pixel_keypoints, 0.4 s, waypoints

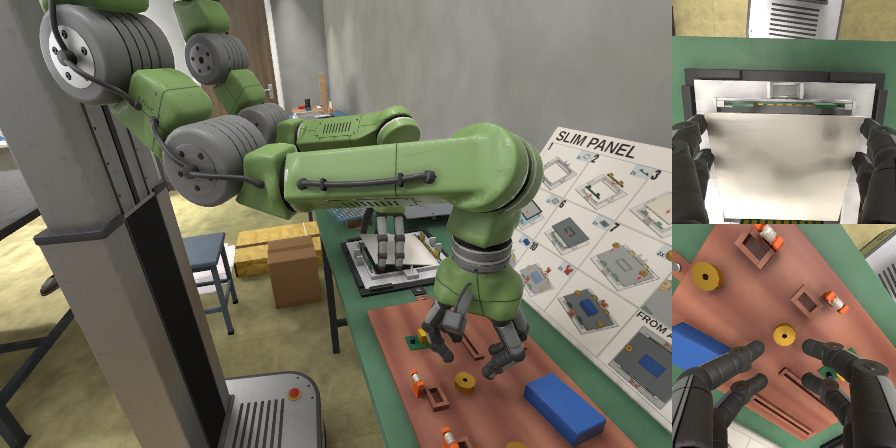R 179 167 450, 13 86 49, -82 -18 54, 34, tips 18 -25 147, 18 25 147, -18 25 146, -18 -25 147. L 98 51 765, -7 91 40, -17 -40 90, 126, tips 18 77 145, 18 -77 144, -18 -77 145, -18 76 145. Base. Camera 411, -8 -90 -42

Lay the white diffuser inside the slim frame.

R640580500655698503615677497t500500500i500500499m500500500r500500500 L550461505535515501553560509t500484505i500525507m500524506r500476507 B500500500
